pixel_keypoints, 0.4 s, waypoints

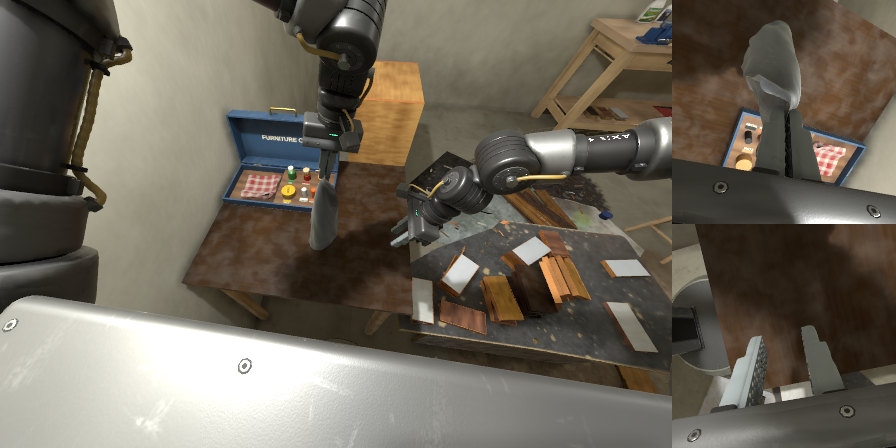R 160 33 592, -40 46 79, 15 -82 56, 31. L -25 -116 507, -19 62 76, -98 -7 -18, 2. Head 8 56. Camera 717, 0 -56 -83

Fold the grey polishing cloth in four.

R590485536551525517551500516 L496347490482419504494425496
